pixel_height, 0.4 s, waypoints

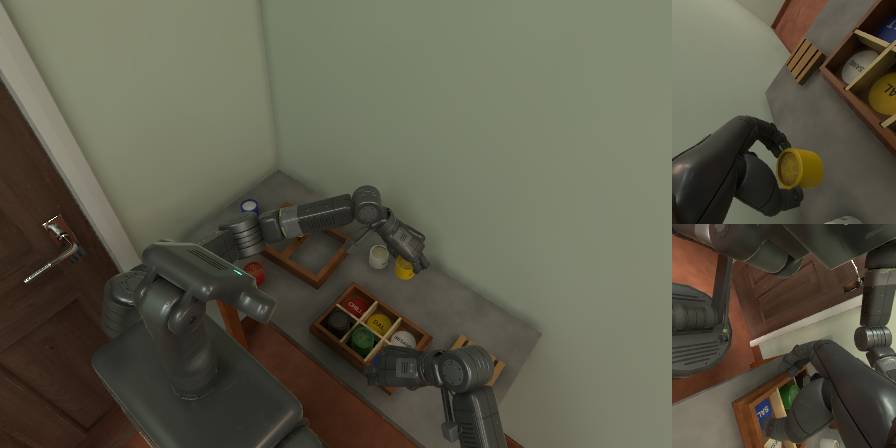R 125 936 369, 3 95 30, -99 0 10, 61, tips 15 8 124, 24 84 125, 6 85 126, -10 40 66, -22 39 60. L 191 973 695, 19 95 26, -80 0 60, 46, tips 15 -15 124, 24 -77 125, 6 -76 125, -10 -40 60, -21 -40 54. Camera 1072, 1 76 64, 100 -1 0

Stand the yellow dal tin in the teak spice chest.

R392378136500500500501t500500500i500500500m500500500r500500500l500500500 L396278110500534501485t501482497i499509499m500510498r500499497l500500499
